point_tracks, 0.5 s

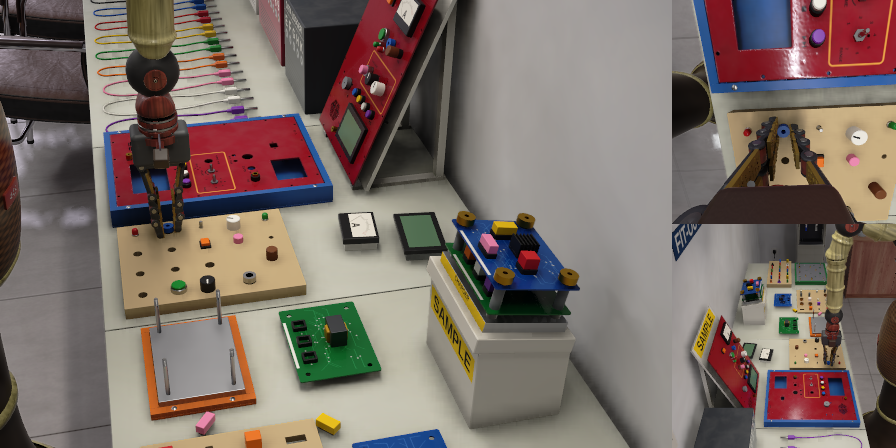R -287 -5 1642, -1 84 54, 97 -12 20, 17. Base. Camera 1744, 1 -84 -54
0: (160.7, 158.4, 1.578)
1: (155.9, 221.4, 1.639)
2: (177.8, 218.9, 1.646)
base: (0.000, 0.000, 0.000)

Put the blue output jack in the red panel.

0: (164.0, 134.9, 1.567)
1: (164.1, 198.7, 1.630)
2: (176.1, 197.3, 1.634)
